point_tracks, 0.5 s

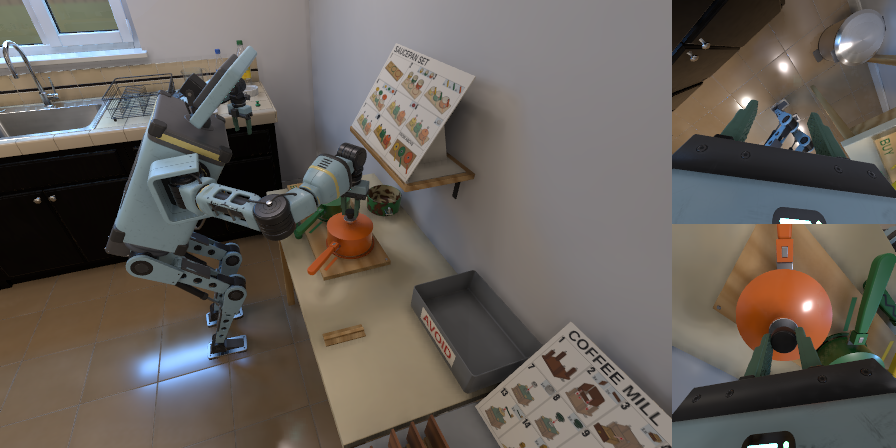R 49 -40 1166, 1 79 61, -94 -19 26, 32. L -453 -460 1681, 0 79 62, 86 31 -40, 70. Base. Camera 1602, -1 -79 -62
0: (350.0, 180.5, 1.093)
1: (356.7, 212.7, 1.159)
2: (342.0, 209.8, 1.173)
10: (238.1, 104.4, 1.607)
11: (249.4, 130.9, 1.663)
12: (235.4, 127.1, 1.698)
base: (0.000, 0.000, 0.000)

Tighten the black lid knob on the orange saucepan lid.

0: (349.7, 180.5, 1.093)
1: (357.9, 213.1, 1.157)
2: (340.3, 209.4, 1.175)
10: (238.1, 104.4, 1.606)
11: (249.4, 130.8, 1.663)
12: (235.4, 127.1, 1.698)
